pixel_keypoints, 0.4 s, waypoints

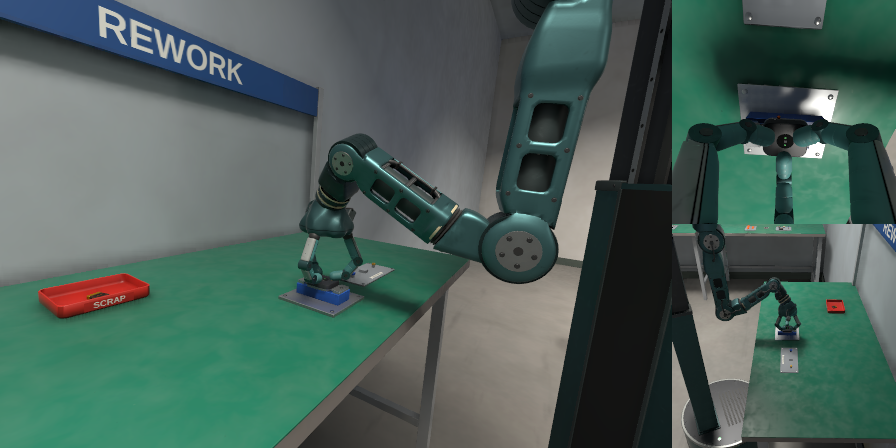R -25 109 609, -8 98 16, 51 18 -84, 24, tips 0 -20 135, 17 10 134, -17 10 134. Base. Camera 1036, 7 -99 -15

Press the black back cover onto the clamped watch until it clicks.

R490489499481576502492589493t500497501i502502501m498502501 B500500500
